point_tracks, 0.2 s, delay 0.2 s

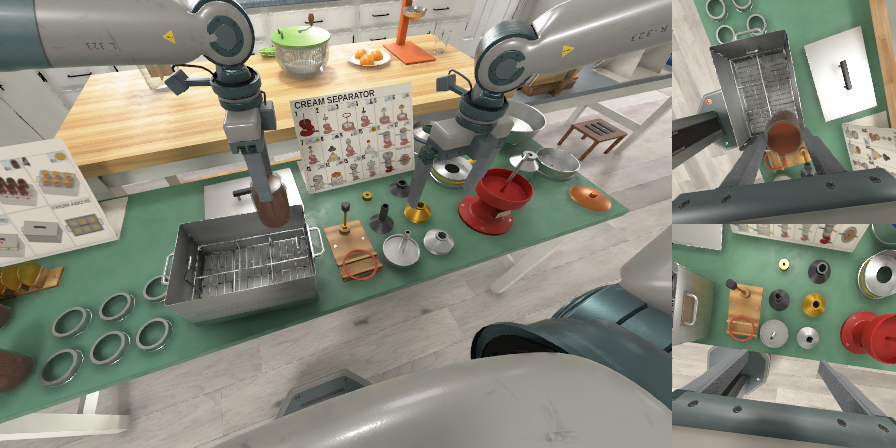R 227 -66 547, 0 61 79, 95 -25 20, 128. L -144 -86 521, 0 62 79, -16 -78 61, 66. Base. Camera 652, 0 -61 -79
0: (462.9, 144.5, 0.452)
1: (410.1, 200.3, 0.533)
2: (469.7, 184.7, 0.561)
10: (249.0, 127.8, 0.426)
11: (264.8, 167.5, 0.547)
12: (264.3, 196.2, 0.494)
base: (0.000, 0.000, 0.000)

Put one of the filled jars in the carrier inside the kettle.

0: (462.7, 144.4, 0.451)
1: (409.8, 200.3, 0.531)
2: (469.6, 184.6, 0.560)
10: (255.5, 127.5, 0.426)
11: (270.0, 168.6, 0.544)
12: (270.1, 193.8, 0.498)
